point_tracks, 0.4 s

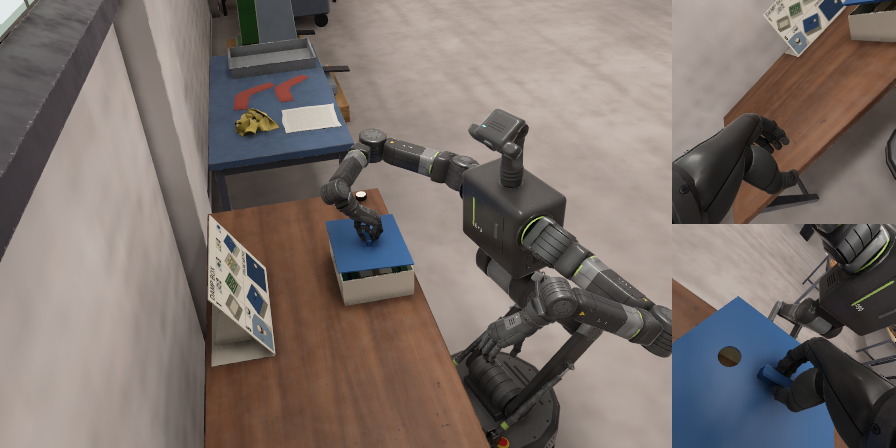R 106 43 1988, 4 84 55, 99 -11 9, 13, tips 16 31 124, 24 59 126, 7 60 125, -10 43 56, -22 42 51. L 408 317 1475, 7 81 58, 100 -4 -8, 40, tips 15 -19 125, 21 -74 125, 4 -75 125, -12 -75 121, -28 -76 109. Base. Camera 1356, -7 -81 -58
0: (366.4, 205.1, 1.922)
1: (362.0, 236.5, 1.986)
2: (371.9, 235.3, 1.989)
3: (0.016, 0.031, 0.124)
4: (0.024, 0.059, 0.126)
5: (0.007, 0.060, 0.125)
6: (-0.010, 0.043, 0.056)
7: (-0.022, 0.042, 0.051)
10: (505.1, 316.6, 1.405)
11: (513.2, 351.3, 1.473)
12: (488.3, 351.9, 1.477)
13: (0.015, -0.019, 0.125)
14: (0.021, -0.074, 0.125)
15: (0.004, -0.075, 0.125)
16: (-0.012, -0.075, 0.121)
17: (-0.028, -0.076, 0.109)
base: (0.000, 0.000, 0.000)

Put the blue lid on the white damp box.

0: (367.6, 207.4, 1.932)
1: (365.1, 238.3, 1.997)
2: (371.0, 237.6, 1.998)
3: (0.016, 0.046, 0.120)
4: (0.022, 0.050, 0.123)
5: (0.006, 0.054, 0.122)
10: (505.1, 316.6, 1.405)
11: (513.3, 351.4, 1.473)
12: (488.3, 351.9, 1.477)
